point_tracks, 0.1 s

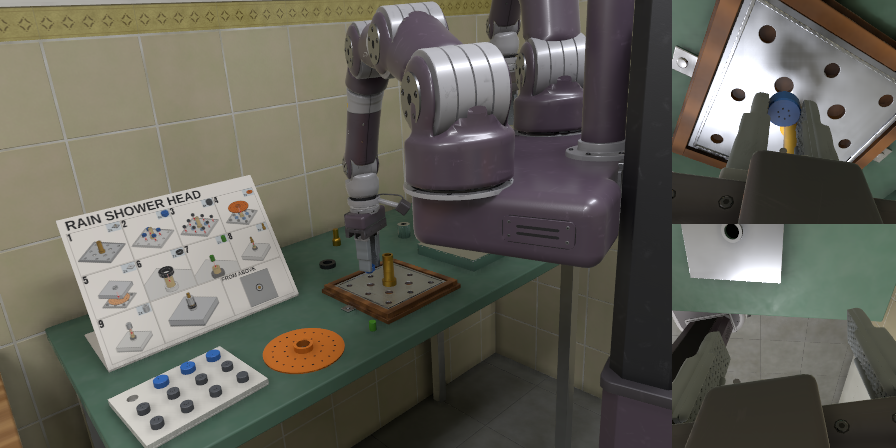R 404 -244 1263, 9 95 31, 61 -30 74, 94. L 74 86 1152, 10 95 30, 55 -30 78, 24. Base. Camera 510, -10 -95 -31
0: (501.7, 70.9, 1.226)
1: (492.4, 126.0, 1.221)
2: (509.9, 118.7, 1.305)
10: (363.9, 210.1, 1.116)
11: (373.5, 258.4, 1.169)
12: (363.4, 265.7, 1.135)
base: (0.000, 0.000, 0.000)

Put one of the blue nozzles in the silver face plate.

0: (501.9, 70.9, 1.226)
1: (492.5, 126.0, 1.221)
2: (510.1, 118.6, 1.305)
10: (364.9, 219.1, 1.122)
11: (371.7, 268.7, 1.166)
12: (367.2, 272.1, 1.150)
